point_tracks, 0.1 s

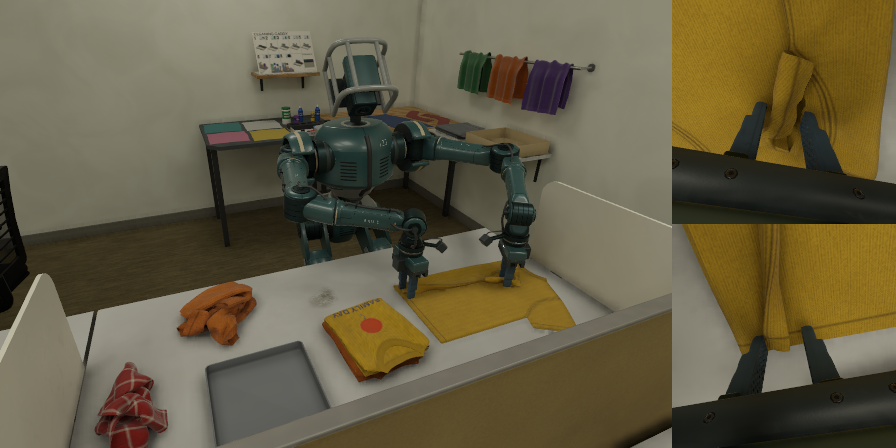R 198 183 1132, -1 89 46, 37 43 -82, 36. L 494 158 1182, 0 88 47, 14 -46 88, 36. Base. Camera 706, 0 -89 -46
0: (409.8, 251.6, 1.077)
1: (400.7, 282.8, 1.155)
2: (411.0, 294.1, 1.109)
10: (512.7, 241.5, 1.127)
11: (502.2, 271.5, 1.207)
12: (506.6, 282.6, 1.158)
base: (0.000, 0.000, 0.000)

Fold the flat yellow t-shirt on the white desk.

0: (411.4, 253.1, 1.070)
1: (402.2, 284.4, 1.148)
2: (412.6, 295.9, 1.101)
10: (513.7, 243.2, 1.118)
11: (503.1, 273.4, 1.199)
12: (507.5, 284.6, 1.150)
